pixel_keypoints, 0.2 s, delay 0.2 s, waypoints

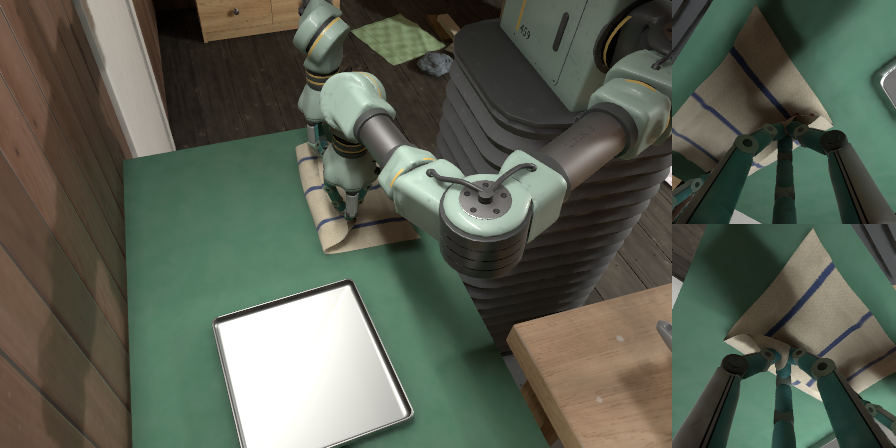R -19 -146 1042, 2 69 73, 42 65 -63, 0, tips 0 -11 148, 5 3 148, -5 2 148. L 22 -30 941, -1 61 79, 9 79 -61, 0, tips 0 13 148, 4 -2 148, -6 -2 149. Base. Camera 753, 0 -65 -76

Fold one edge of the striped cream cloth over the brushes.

R487309500484377509494399491t500525485i471483475m530484475 L512402498513490488510456510t500473484i469518474m532517474 B500500500
